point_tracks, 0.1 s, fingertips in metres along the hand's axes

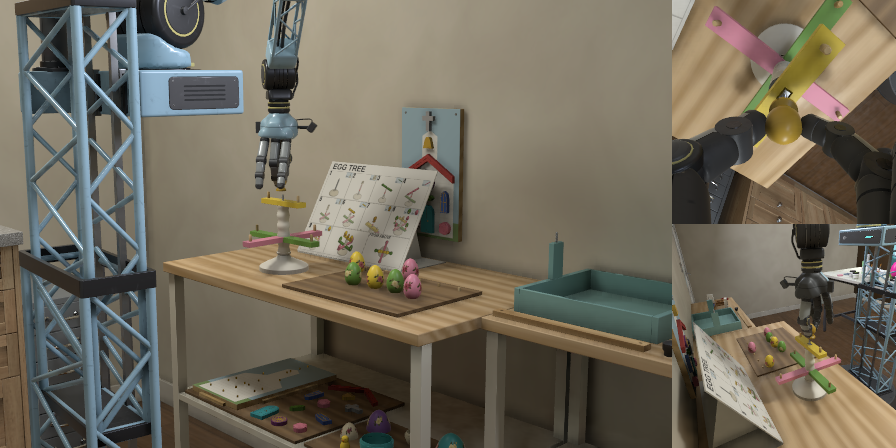R -151 -125 2430, 1 99 17, -21 17 -96, 24, tips 0 -25 176, 30 103 174, 0 22 178, -30 95 177. Camera 527, -1 -99 -16
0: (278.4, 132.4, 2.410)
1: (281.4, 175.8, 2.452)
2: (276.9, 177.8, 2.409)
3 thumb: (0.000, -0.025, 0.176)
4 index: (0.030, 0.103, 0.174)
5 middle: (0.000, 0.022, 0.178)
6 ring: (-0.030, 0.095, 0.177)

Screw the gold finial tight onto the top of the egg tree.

0: (280.0, 136.3, 2.411)
1: (282.1, 179.9, 2.445)
2: (279.2, 181.2, 2.417)
3 thumb: (0.000, -0.018, 0.173)
4 index: (0.030, 0.108, 0.170)
5 middle: (0.000, 0.010, 0.174)
6 ring: (-0.030, 0.094, 0.177)
